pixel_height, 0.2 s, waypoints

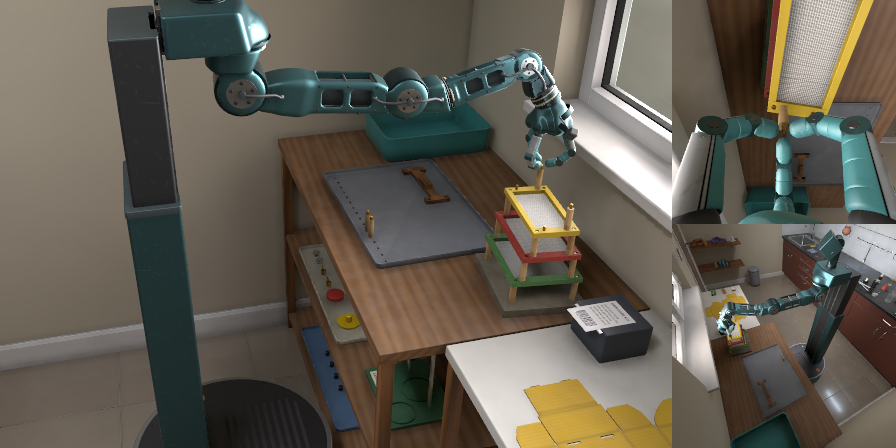R 466 790 1556, -2 100 0, -97 -2 23, 15, tips 0 -16 136, 14 8 136, -13 8 136. Base. Camera 1056, 0 52 85, 100 0 0

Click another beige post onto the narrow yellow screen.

R531158281500500500513t500493500i506503500m494504500 B500500500
